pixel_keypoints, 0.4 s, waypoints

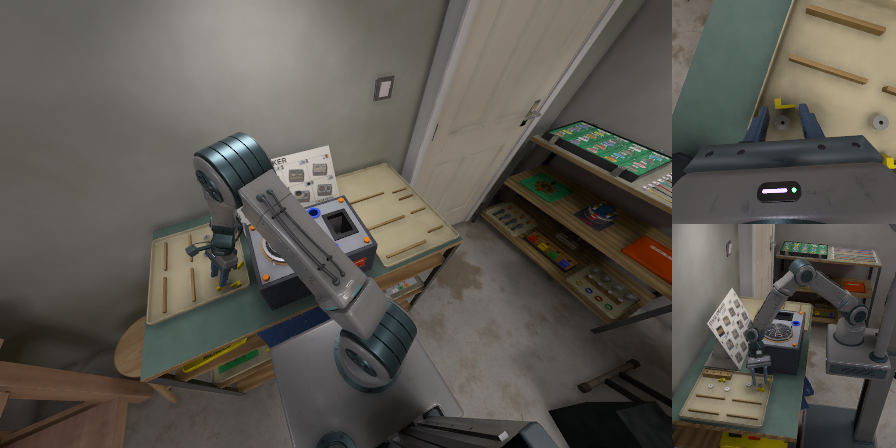R -397 183 759, -32 84 44, -75 -51 42, 43. Base. Camera 1600, 0 -64 -77

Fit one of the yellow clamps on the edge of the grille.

R389543531391592528380576526 B500500500
